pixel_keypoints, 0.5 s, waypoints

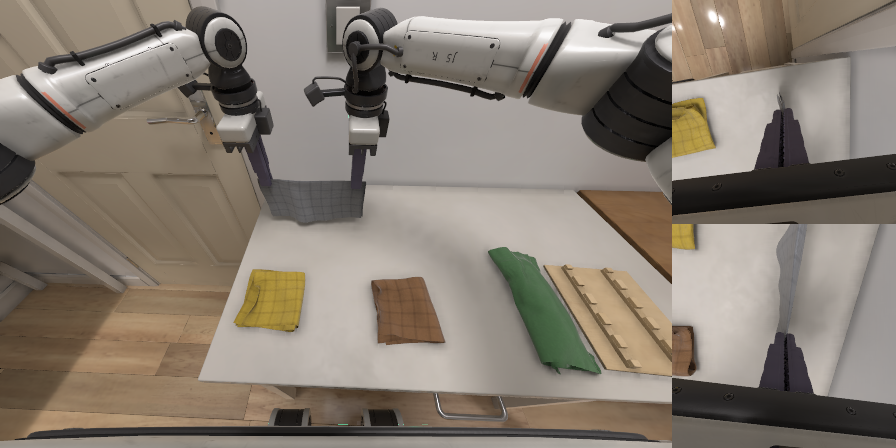R 47 -98 516, 0 60 80, 4 -80 60, 2. L -163 -104 520, 1 59 81, 3 -81 59, 2. Base. Head 0 48. Camera 1261, 0 -67 -74

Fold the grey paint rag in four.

R523372510518443516518436507 L414368515432433509429440517
